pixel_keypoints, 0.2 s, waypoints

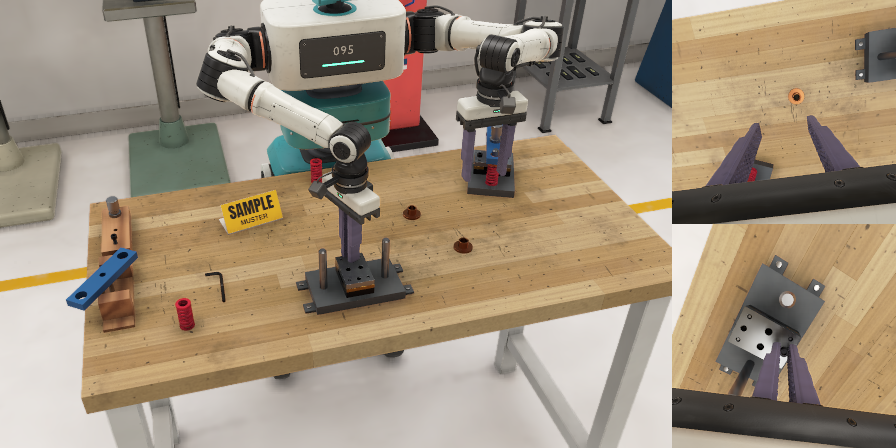R 30 59 1445, 1 80 59, -58 -48 66, 11. L 308 -110 1467, 2 80 60, -97 16 -19, 68. Base. Camera 976, -1 -80 -59

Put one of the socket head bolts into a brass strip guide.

R513470500514546501513537499 L652343500 B500500500
